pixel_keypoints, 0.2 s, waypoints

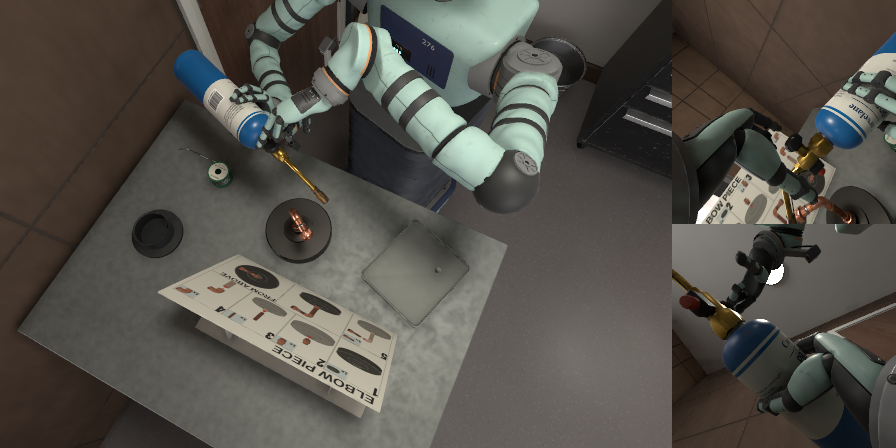R -192 -209 810, -63 52 -58, 26 -57 -78, 65, tips 13 3 104, 17 82 106, 4 78 106. L -93 -155 742, -30 46 83, 78 -38 49, 61, tips 12 11 103, 13 -89 104, 6 -37 62. Base. Camera 979, -1 -32 -95

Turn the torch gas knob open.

R444307498399358491402317505t502545490i499484502m501484498 L488296546470368522438370506t500500500i500500500m500500500 B500500500
